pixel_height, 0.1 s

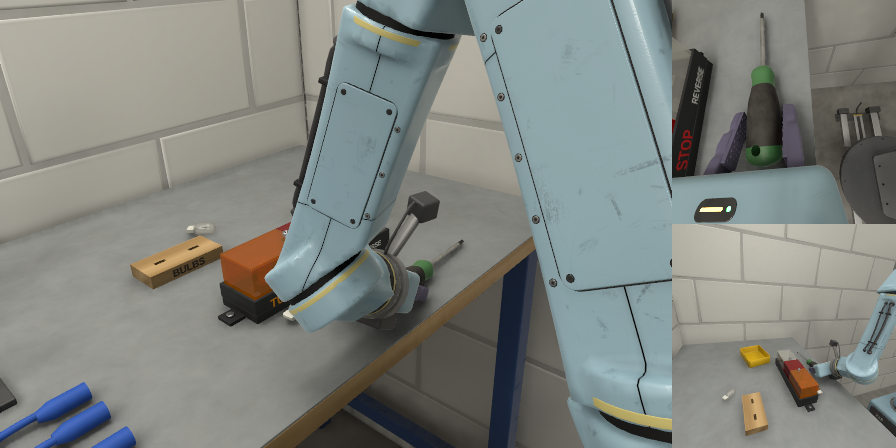R 75 337 534, 50 54 68, 80 1 -60, 41. Camera 352, -2 42 91, 100 5 0

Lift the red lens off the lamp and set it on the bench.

R415290016500500500502
